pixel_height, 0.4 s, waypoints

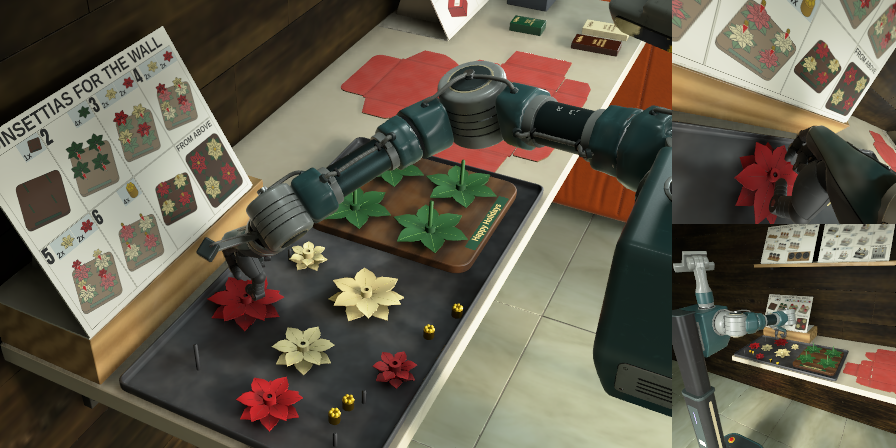R -145 910 1062, 1 100 1, -52 0 85, 15, tips 17 26 106, 17 67 108, 7 44 74, -10 40 66, -22 39 59. Base. Camera 955, 0 60 80, 100 1 0

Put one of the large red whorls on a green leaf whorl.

R246298020500500501501t500500501i500500500m500500500l500500500 B500500500
